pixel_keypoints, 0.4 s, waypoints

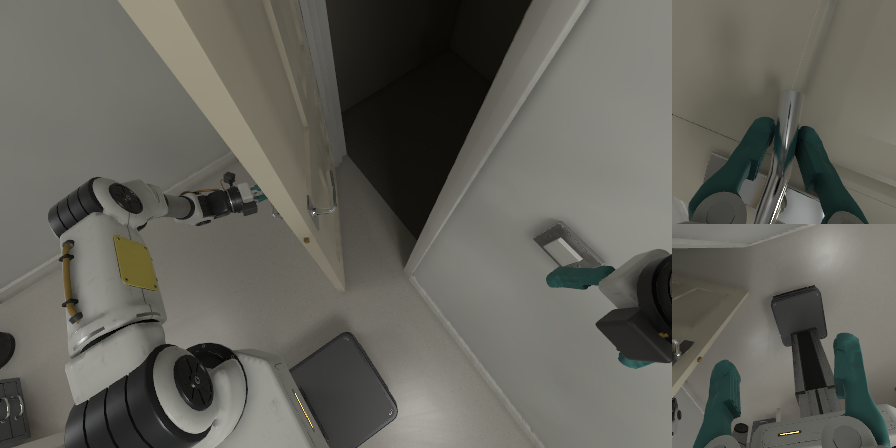R 254 87 296, 11 34 93, 54 77 -35, 72. L -164 -92 816, 88 -30 37, 23 -41 -88, 15. Camera 1730, -11 -34 -93

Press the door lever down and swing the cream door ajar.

R878612500 L388465505433445512433450496
